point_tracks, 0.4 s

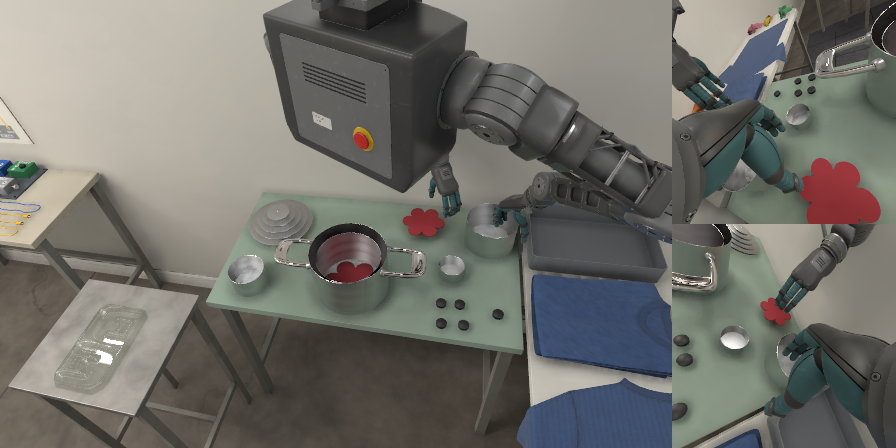R 500 17 1261, 19 77 61, -48 -47 74, 79, tips 15 0 124, 21 94 126, 4 94 125, -12 94 121. L 332 -64 1418, 5 64 76, -38 -69 61, 79, tips 15 0 125, 21 -93 125, 4 -94 125, -13 -95 122. Base. Camera 1171, -11 -70 -71
0: (512.0, 195.0, 1.188)
1: (523.5, 237.4, 1.224)
2: (496.6, 221.0, 1.297)
3: (0.015, 0.000, 0.124)
4: (0.021, 0.094, 0.126)
5: (0.004, 0.094, 0.125)
6: (-0.012, 0.094, 0.121)
10: (443.3, 176.1, 1.326)
11: (430.3, 193.2, 1.448)
12: (446.4, 213.6, 1.387)
13: (0.015, 0.000, 0.125)
14: (0.021, -0.093, 0.125)
15: (0.004, -0.094, 0.125)
16: (-0.013, -0.095, 0.122)
base: (0.000, 0.000, 0.000)

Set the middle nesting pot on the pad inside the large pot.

0: (529.7, 188.0, 1.246)
1: (542.9, 226.2, 1.289)
2: (511.9, 214.1, 1.354)
10: (467.7, 172.8, 1.350)
11: (447.5, 192.1, 1.465)
12: (472.9, 207.3, 1.419)
14: (0.021, -0.094, 0.125)
15: (0.004, -0.093, 0.125)
16: (-0.013, -0.094, 0.122)
